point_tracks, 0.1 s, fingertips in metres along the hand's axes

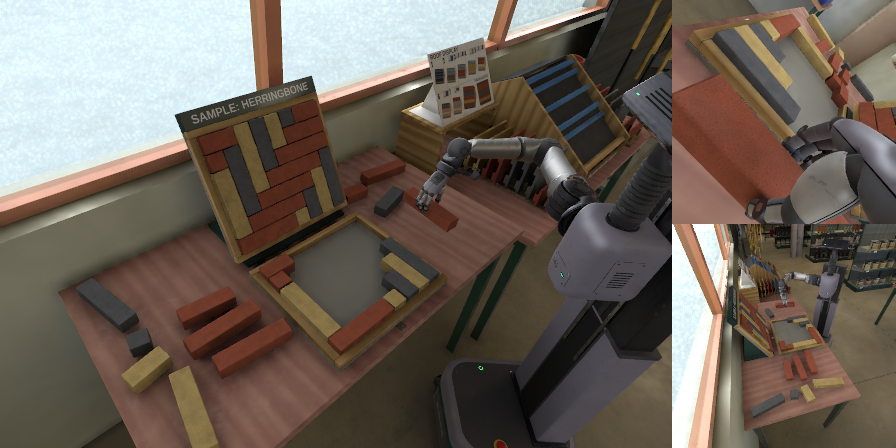R 309 -57 1312, -5 75 66, -77 39 -50, 43, tips 13 12 105, 18 67 106, 3 67 105, -10 67 102. Base. Camera 1720, 6 -75 -66
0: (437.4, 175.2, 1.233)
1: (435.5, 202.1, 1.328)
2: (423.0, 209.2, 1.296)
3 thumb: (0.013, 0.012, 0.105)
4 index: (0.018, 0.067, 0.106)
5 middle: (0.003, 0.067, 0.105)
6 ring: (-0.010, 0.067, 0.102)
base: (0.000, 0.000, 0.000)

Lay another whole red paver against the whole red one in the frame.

0: (436.1, 174.4, 1.226)
1: (432.6, 202.4, 1.317)
2: (422.8, 207.6, 1.294)
3 thumb: (0.015, 0.041, 0.097)
4 index: (0.017, 0.048, 0.102)
5 middle: (0.003, 0.057, 0.103)
6 ring: (-0.010, 0.063, 0.101)
